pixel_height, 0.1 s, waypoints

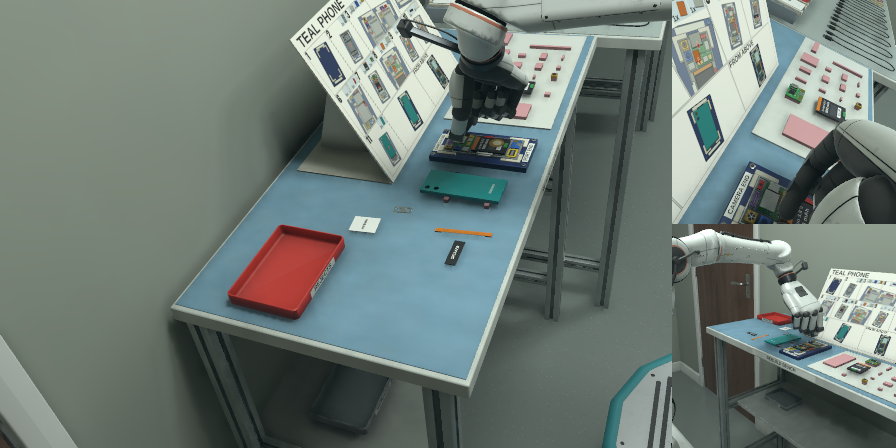R 125 665 1027, -24 97 -6, 46 17 87, 0, tips 25 52 155, 26 80 157, 9 65 89, -15 61 79, -31 60 72. Base. Camera 710, -9 63 77, 99 15 0

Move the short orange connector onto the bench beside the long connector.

R455142047498503500500t500507496i501493496m500499501r500500500l501499501 B500500500
